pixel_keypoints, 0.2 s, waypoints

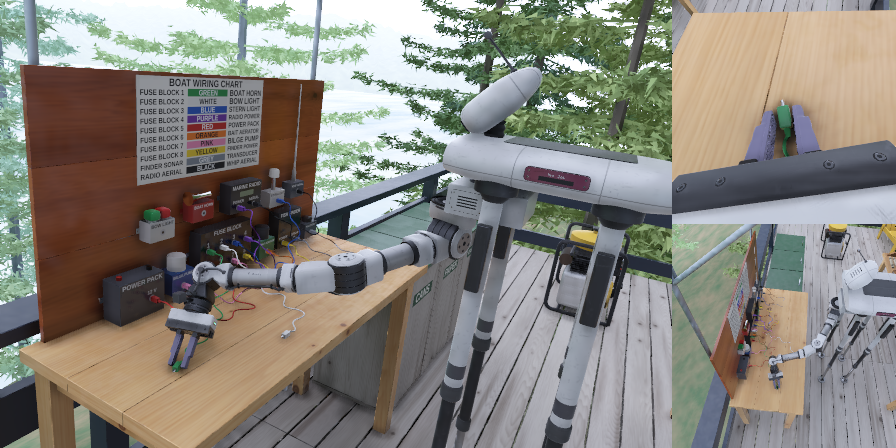R -375 329 1217, -20 87 -46, -98 -15 13, 22. Base. Camera 732, 11 -95 -30

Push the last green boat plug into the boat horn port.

R359633500346705501339702499 B500500500
